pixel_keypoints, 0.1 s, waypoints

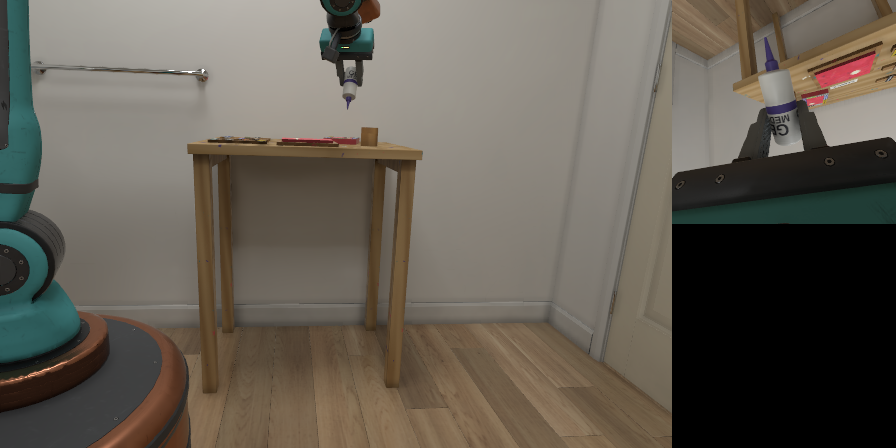R 35 -337 1006, 12 51 85, -98 -7 18, 30. Camera 869, 3 -97 -23

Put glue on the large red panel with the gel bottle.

R515229587529286584512286582
